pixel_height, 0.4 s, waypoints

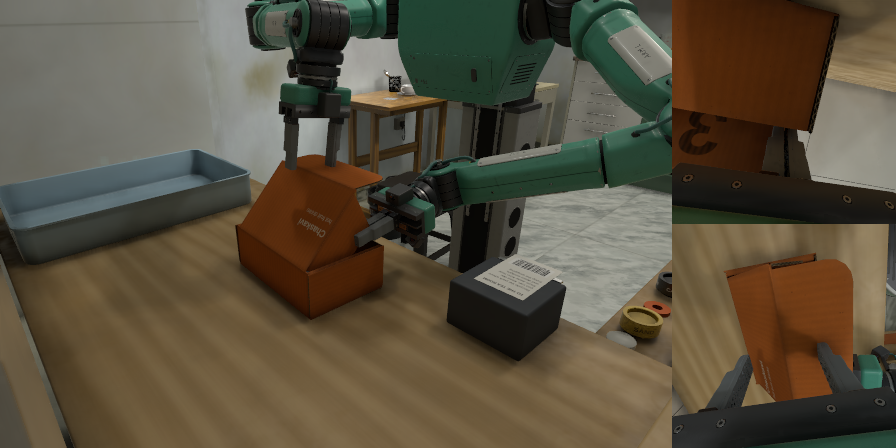R -45 217 745, -11 99 -8, 77 14 62, 72. L 31 319 658, -77 18 -62, 63 2 -78, 2. Base. Camera 423, -1 41 91, 100 2 0

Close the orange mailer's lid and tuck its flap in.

R310175178500501500501 L358236104501499500498 B500500500
